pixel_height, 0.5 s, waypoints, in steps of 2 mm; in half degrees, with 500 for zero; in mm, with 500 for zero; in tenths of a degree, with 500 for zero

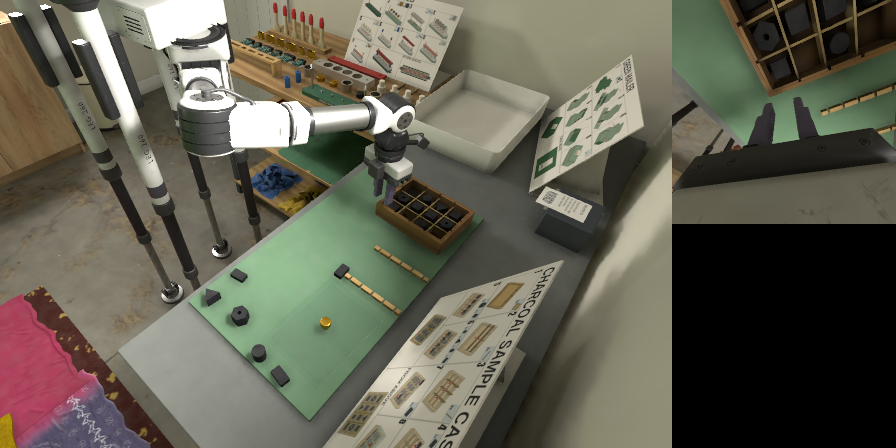R 126 631 698, 0 100 0, 60 0 -80, 27. Base. Camera 1526, 1 72 69, 100 -2 0

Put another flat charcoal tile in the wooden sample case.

R312219450500567500500 B500500500
